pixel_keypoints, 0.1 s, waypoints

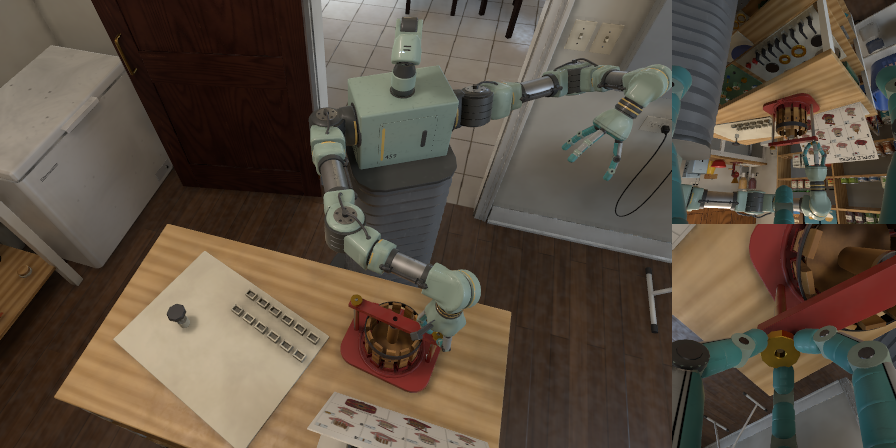R 254 269 1091, 3 57 82, -9 -82 57, 24, tips 0 -23 146, 17 7 146, -16 9 146. L 687 -179 1223, -45 74 50, 82 56 -8, 142, tips 0 82 147, 71 -41 147, -71 -41 147. Base. Camera 1279, -4 -58 -81

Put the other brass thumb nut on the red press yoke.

R610632501596664509606656492t500522489i489486492m512484492 L776348500769427500718379500 B500500500
